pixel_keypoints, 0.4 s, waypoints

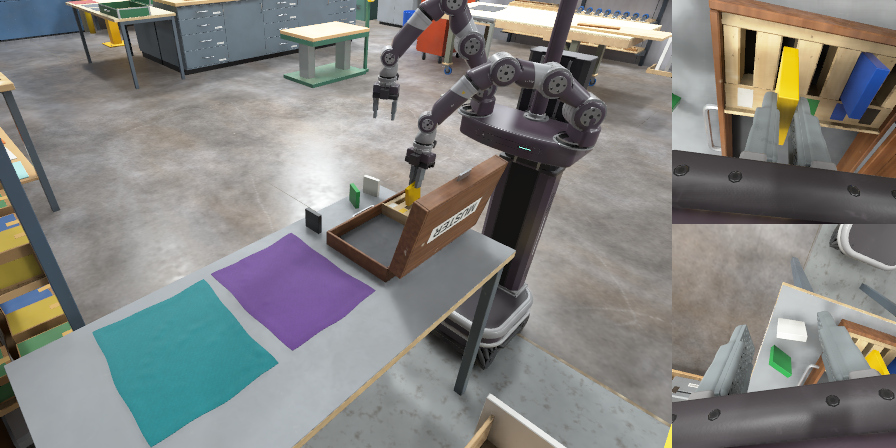R 190 -427 1697, -2 82 57, 96 17 -22, 60. L 286 -147 1554, -10 87 48, 69 41 -60, 15. Base. Camera 893, 1 -82 -57

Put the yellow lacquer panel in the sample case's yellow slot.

R549291500 L584395505580442507576440501 B500500500
